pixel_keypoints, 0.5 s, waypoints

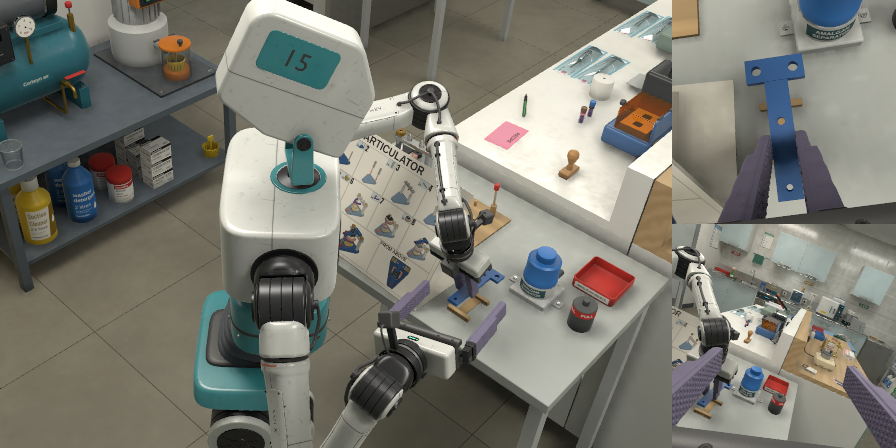R 204 125 1382, 57 -45 69, 82 21 -54, 128. L 292 141 1881, 23 53 82, 72 47 -51, 25. Base. Camera 2218, 5 -77 -64

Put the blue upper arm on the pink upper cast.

R587671500 L642485472650532477643525470 B500500500
